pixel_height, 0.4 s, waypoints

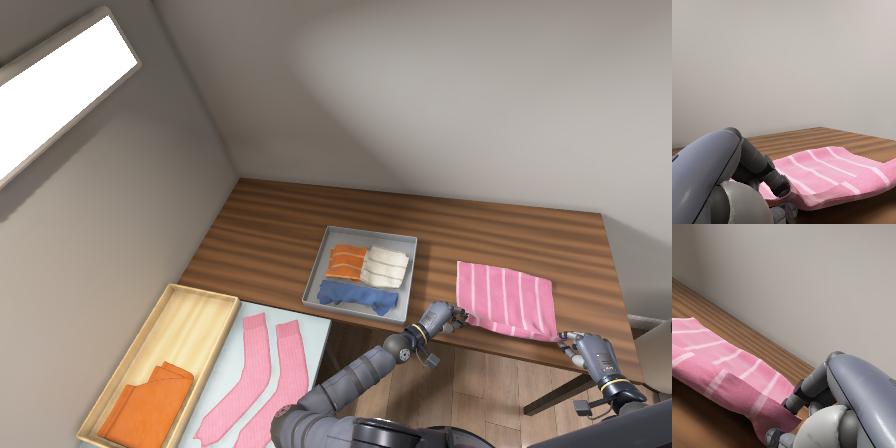R 464 935 287, -14 82 56, 5 -56 83, 0, tips 16 39 123, 17 54 124, 6 45 63, -10 43 56, -22 42 51. L 236 935 356, 80 60 8, -34 56 -76, 0, tips 13 -43 122, 17 -52 123, 6 -45 63, -10 -43 56, -22 -42 51. Base. Camera 972, -11 78 61, 99 14 0

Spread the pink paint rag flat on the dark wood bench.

R562357026504500500500t503527487i505474486m500500500r500500500l501499500 L463333028502495505500t506476488i504522487m500500500r500500500l500500500 B500500500
